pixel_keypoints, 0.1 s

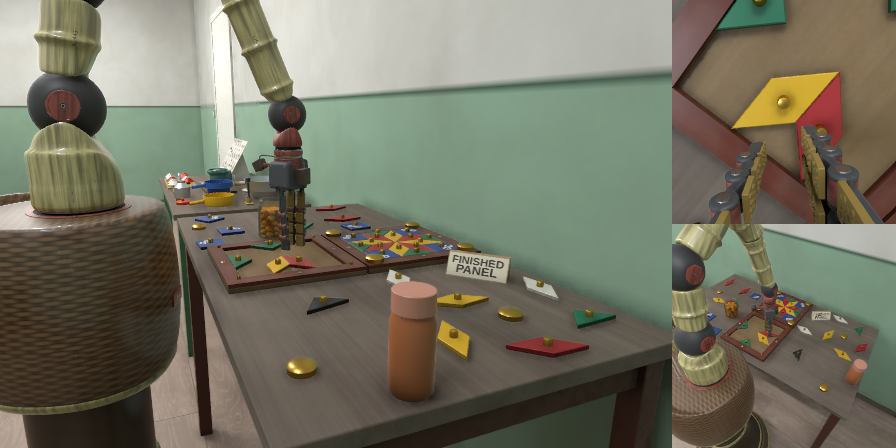R -104 34 1096, 0 97 23, 44 -21 87, 31. Base. Camera 371, 0 -97 -23

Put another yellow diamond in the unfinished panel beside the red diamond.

R475441477469526473482517480 B500500500
